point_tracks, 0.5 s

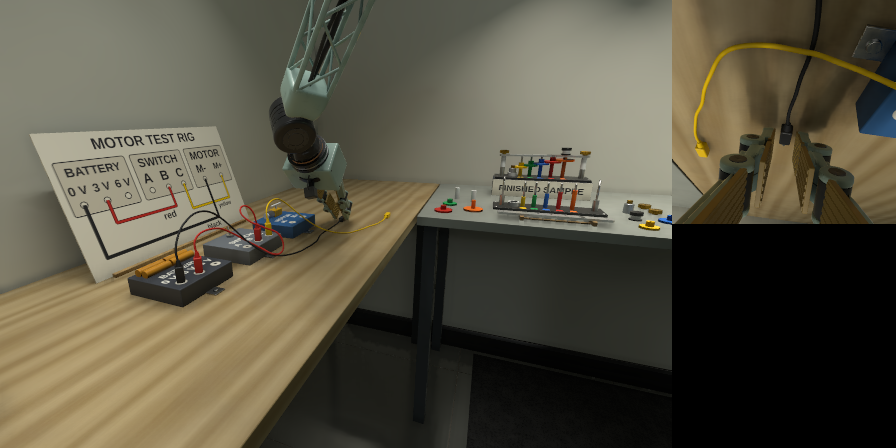R 11 -38 976, 29 47 83, -92 -9 38, 22. Camera 283, -2 -96 -29
0: (325.6, 185.3, 0.876)
1: (346.1, 210.0, 0.968)
2: (332.2, 208.9, 0.983)

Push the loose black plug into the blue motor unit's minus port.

0: (326.2, 188.2, 0.880)
1: (346.4, 212.4, 0.972)
2: (332.5, 211.2, 0.988)
